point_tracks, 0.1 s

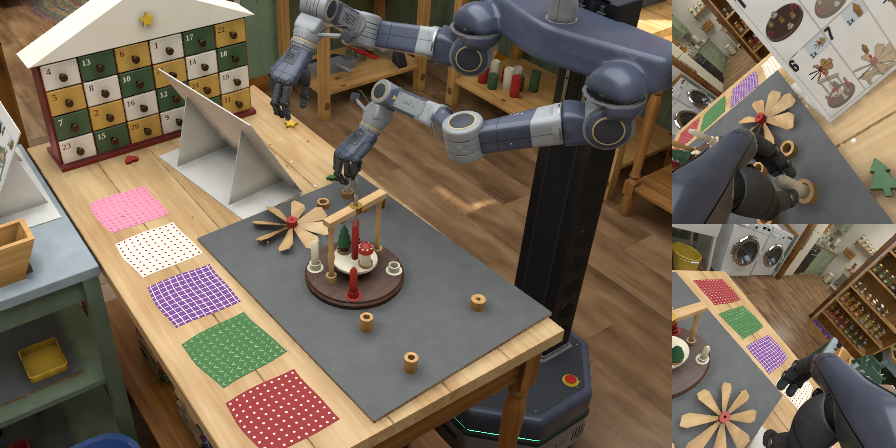R -97 -265 1757, 0 80 60, -62 47 -63, 47, tips 15 15 124, 24 78 125, 6 78 125, -10 40 66, -21 40 59. L 32 -123 2004, 0 80 60, 80 -36 48, 11, tips 15 -34 126, 24 -60 126, 6 -60 126, -10 -40 66, -22 -39 60. Base. Camera 1166, 0 -80 -60
0: (291.2, 58.7, 1.686)
1: (302.4, 102.0, 1.779)
2: (283.2, 112.9, 1.736)
3: (0.015, 0.015, 0.124)
4: (0.024, 0.078, 0.125)
5: (0.006, 0.078, 0.125)
6: (-0.010, 0.040, 0.066)
7: (-0.021, 0.040, 0.059)
10: (347.7, 136.0, 1.932)
11: (351.8, 173.9, 2.011)
12: (342.5, 177.8, 1.996)
13: (0.015, -0.034, 0.126)
14: (0.024, -0.060, 0.126)
15: (0.006, -0.060, 0.126)
16: (-0.010, -0.040, 0.066)
17: (-0.022, -0.039, 0.060)
base: (0.000, 0.000, 0.000)

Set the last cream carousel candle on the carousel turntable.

0: (291.1, 58.7, 1.686)
1: (302.2, 102.0, 1.779)
2: (283.1, 112.9, 1.736)
3: (0.015, 0.016, 0.124)
10: (348.3, 131.4, 1.922)
11: (350.8, 170.4, 1.999)
12: (344.7, 172.9, 1.989)
13: (0.016, -0.044, 0.122)
14: (0.023, -0.057, 0.124)
15: (0.006, -0.056, 0.123)
17: (-0.021, -0.040, 0.059)
